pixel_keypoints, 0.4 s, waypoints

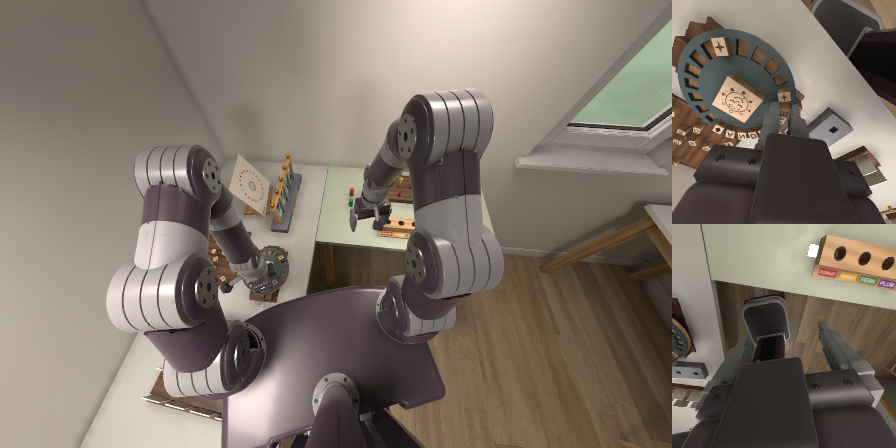R 106 -2 744, 0 52 86, 97 -20 12, 94. L -229 200 752, 0 51 86, 39 79 -47, 16. Base. Camera 1645, 0 -51 -86

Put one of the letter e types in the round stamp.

R536465499514503500547493499 L422570508433591512431584502 B500500500
